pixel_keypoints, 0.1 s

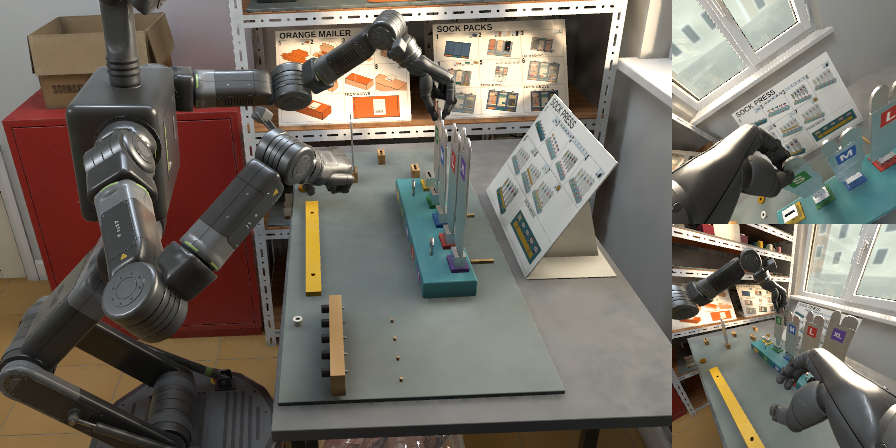R -27 -73 1259, -13 45 88, 83 -43 35, 28, tips 15 25 125, 23 69 126, 6 68 126, -10 40 66, -22 39 59. L 233 -248 1529, 9 93 36, -100 8 5, 0, tips 15 -40 124, 23 -54 125, 6 -53 126, -9 -41 60, -20 -39 54. Base. Camera 807, -4 -87 -48

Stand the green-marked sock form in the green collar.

R492388500t500500500m500500500r500500500l500500500 L599257501t502484493i499507497m499507496r500500501l500499500 B500500500
